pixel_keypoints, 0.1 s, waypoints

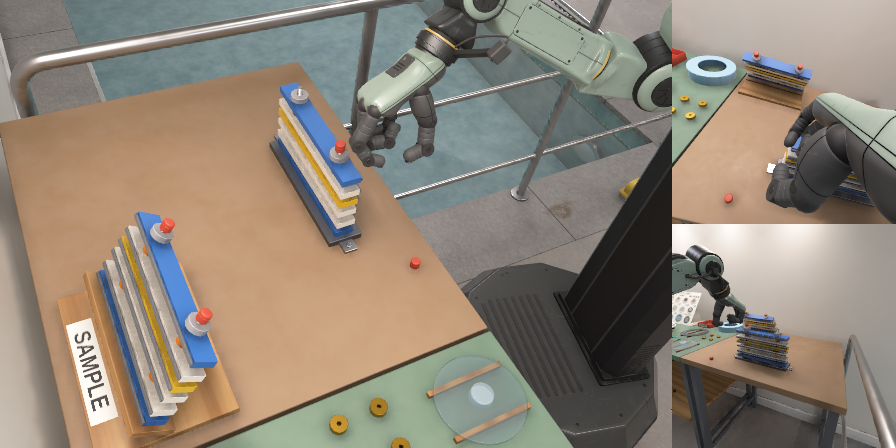R 84 -88 944, 2 87 48, -95 17 -26, 16, tips 22 31 129, 23 80 130, 8 53 90, -14 49 79. Base. Camera 812, 9 -65 -75

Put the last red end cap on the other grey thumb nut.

R568322513578434513555440512t500500500i500499500m501500498r500500500 B500500500
